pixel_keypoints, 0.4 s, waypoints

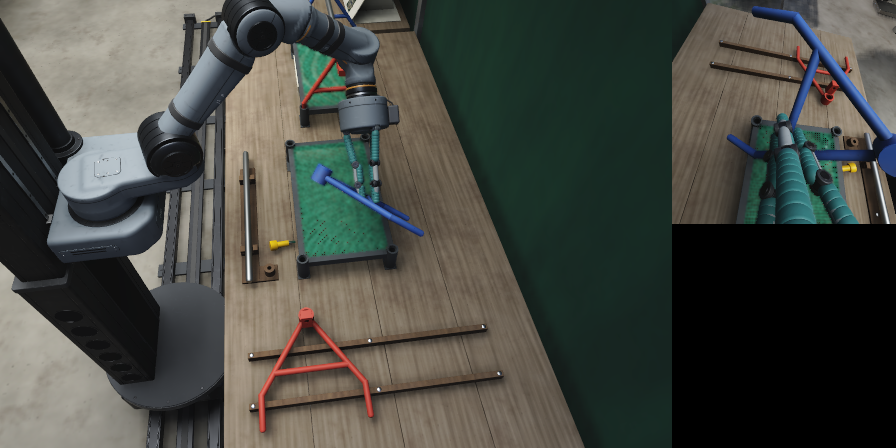R 73 -56 986, 10 99 9, -52 13 -85, 20. Base. Camera 944, 1 -59 -81

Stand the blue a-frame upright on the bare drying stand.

R502314547506397532508395547 B500500500
